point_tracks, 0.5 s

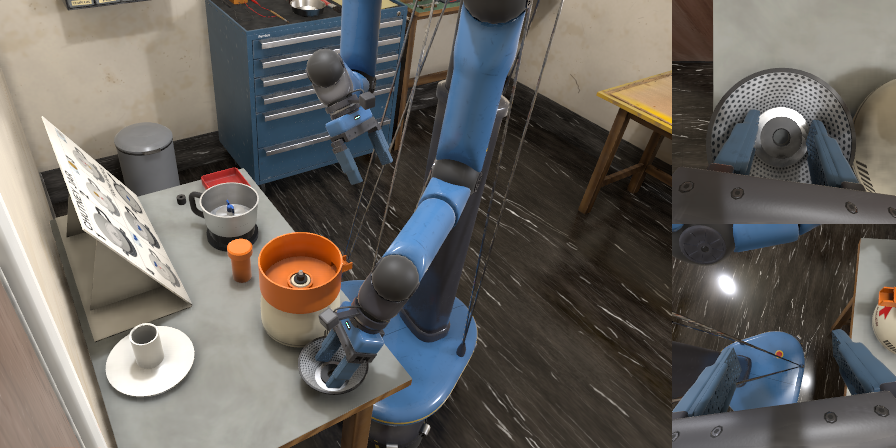R 73 -118 1163, 42 88 21, -65 45 -61, 94. L -11 259 992, -48 77 43, -34 -61 72, 49. Camera 860, 4 -77 -63
0: (345.7, 114.2, 1.138)
1: (385.8, 156.5, 1.198)
2: (352.5, 177.8, 1.129)
10: (362.5, 320.9, 0.940)
11: (322.9, 352.2, 1.017)
12: (335.6, 383.1, 0.967)

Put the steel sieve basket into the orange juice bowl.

10: (362.5, 324.2, 0.948)
11: (323.7, 356.8, 1.020)
12: (334.8, 383.8, 0.976)
